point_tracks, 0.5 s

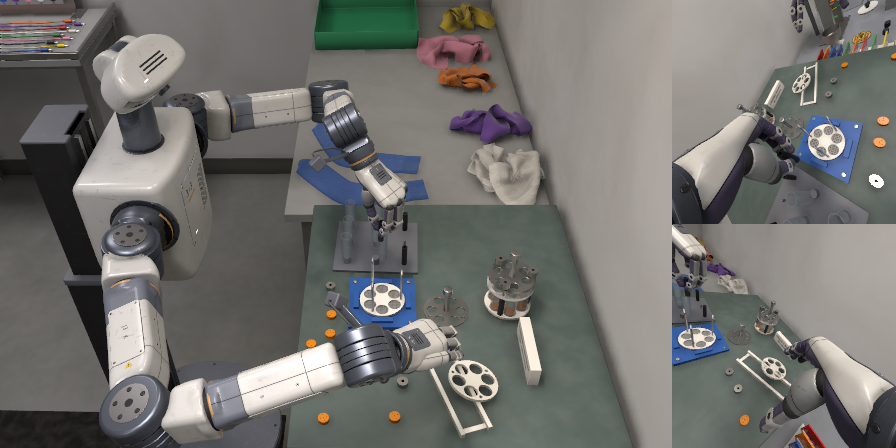R 127 217 1108, 5 53 85, 83 -49 25, 96, tips 15 -12 123, 21 106 124, 4 106 125, -13 107 122, -28 104 102. L 93 7 1391, 4 76 65, -74 -41 53, 4, tips 15 -35 124, 24 -55 125, 6 -53 126, -10 -41 61, -21 -40 55. Camera 1069, -4 -76 -65
0: (416.8, 327.0, 1.007)
1: (384.2, 375.8, 1.094)
2: (441.5, 337.3, 1.123)
3: (0.015, -0.012, 0.123)
4: (0.021, 0.106, 0.124)
5: (0.004, 0.106, 0.125)
6: (-0.013, 0.107, 0.122)
7: (-0.028, 0.104, 0.102)
10: (380.6, 179.3, 1.313)
11: (376.1, 223.9, 1.398)
12: (385.0, 228.7, 1.385)
13: (0.015, -0.035, 0.124)
14: (0.024, -0.055, 0.125)
15: (0.006, -0.053, 0.126)
16: (-0.010, -0.041, 0.061)
17: (-0.021, -0.040, 0.055)

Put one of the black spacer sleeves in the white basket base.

0: (416.6, 327.0, 1.006)
1: (384.0, 375.8, 1.094)
2: (441.4, 337.3, 1.123)
10: (371.0, 194.1, 1.294)
11: (367.7, 238.8, 1.377)
12: (375.3, 243.0, 1.367)
13: (0.016, -0.040, 0.123)
14: (0.023, -0.053, 0.125)
15: (0.006, -0.051, 0.125)
